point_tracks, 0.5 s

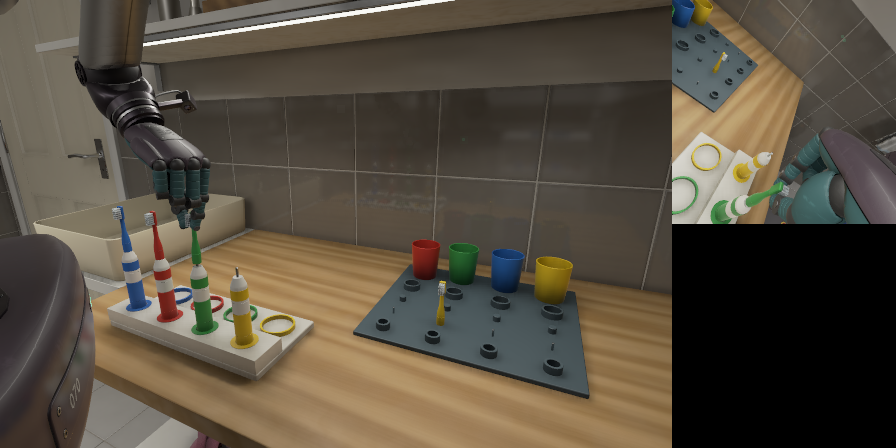R -203 -6 533, 4 97 22, 85 8 -51, 0, tips 14 36 124, 16 54 126, 6 45 63, -10 43 56, -21 41 51. Base. Camera 351, -3 -96 -29
0: (178.3, 130.6, 0.506)
1: (184.8, 218.5, 0.538)
2: (194.2, 219.6, 0.527)
3: (0.014, 0.036, 0.124)
4: (0.016, 0.054, 0.126)
5: (0.006, 0.045, 0.063)
6: (-0.010, 0.043, 0.056)
7: (-0.021, 0.041, 0.051)
base: (0.000, 0.000, 0.000)

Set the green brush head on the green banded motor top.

0: (178.4, 131.3, 0.506)
1: (178.9, 218.3, 0.545)
2: (200.6, 220.9, 0.521)
3: (0.015, 0.020, 0.124)
4: (0.015, 0.073, 0.125)
5: (0.006, 0.044, 0.067)
6: (-0.010, 0.042, 0.060)
7: (-0.021, 0.039, 0.056)
